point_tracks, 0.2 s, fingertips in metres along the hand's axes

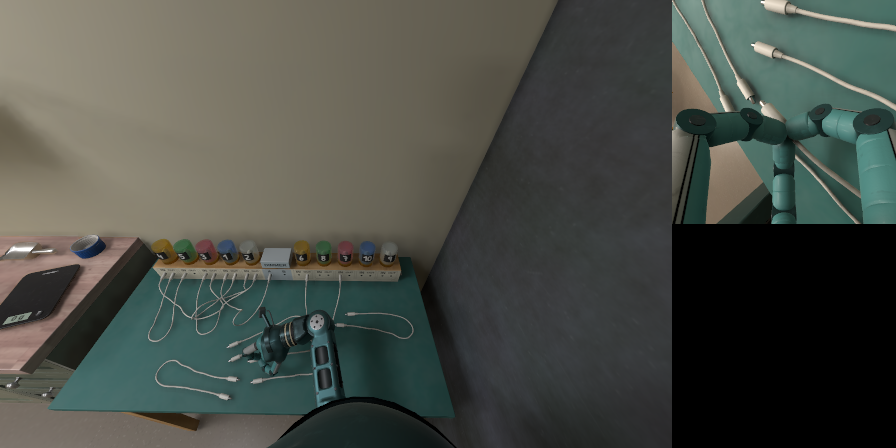R -229 398 678, -57 67 47, 80 33 51, 2, tips 0 -7 133, 9 5 136, -9 5 136. Base. Head 17 43. Camera 801, 0 -73 -68
0: (275.8, 340.5, 0.621)
1: (253.8, 357.7, 0.672)
2: (261.1, 357.9, 0.683)
3 thumb: (0.000, -0.007, 0.133)
4 index: (0.009, 0.005, 0.136)
5 middle: (-0.009, 0.005, 0.136)
base: (0.000, 0.000, 0.000)
head: (0.300, 0.748)

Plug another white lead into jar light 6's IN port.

0: (275.5, 340.1, 0.620)
1: (253.8, 357.5, 0.671)
2: (260.4, 357.7, 0.681)
3 thumb: (0.000, -0.005, 0.132)
4 index: (0.000, 0.000, 0.129)
5 middle: (0.000, 0.000, 0.129)
head: (0.298, 0.748)
